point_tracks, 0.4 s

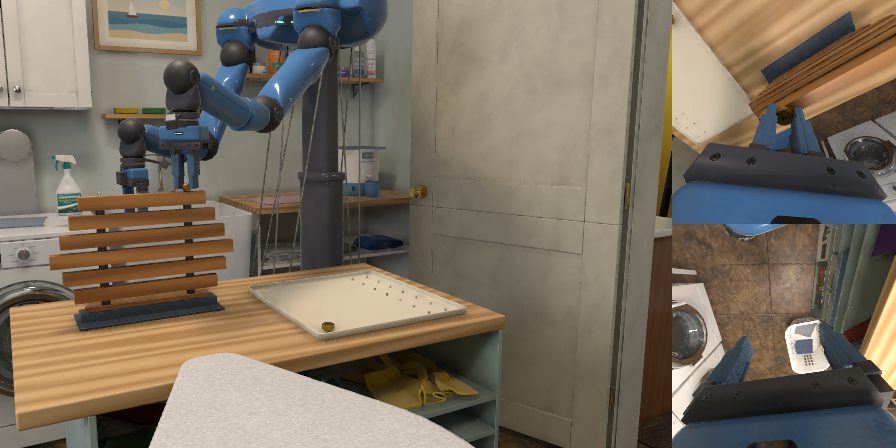R -569 -37 1739, 0 99 16, 62 12 -78, 94. L -325 -89 1327, 0 99 16, -98 -3 22, 23. Base. Camera 1245, 0 -99 -16
0: (132.8, 167.8, 1.720)
1: (128.1, 207.9, 1.783)
2: (142.6, 212.2, 1.695)
10: (183.0, 126.2, 1.308)
11: (176.4, 182.0, 1.332)
12: (194.7, 182.3, 1.322)
base: (0.000, 0.000, 0.000)

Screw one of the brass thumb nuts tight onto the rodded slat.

0: (132.7, 167.8, 1.720)
1: (128.0, 207.9, 1.783)
2: (142.6, 212.2, 1.695)
10: (183.0, 126.4, 1.307)
11: (173.2, 182.1, 1.333)
12: (197.7, 182.6, 1.320)
